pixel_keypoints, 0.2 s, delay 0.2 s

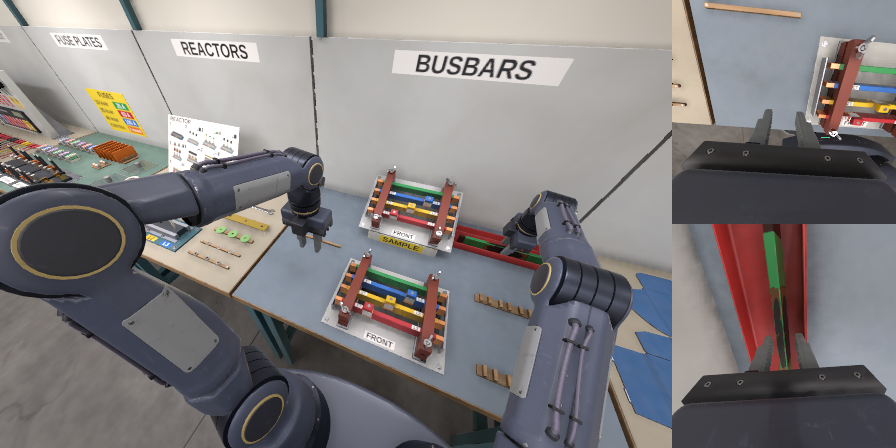R 572 78 755, 10 55 83, -38 79 -48, 32. L -67 54 588, 0 72 69, 92 27 -29, 33. Base. Camera 617, 0 -72 -69

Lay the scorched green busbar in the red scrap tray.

R705490397679512416679539399 L469477499483534499465525499 B500500500
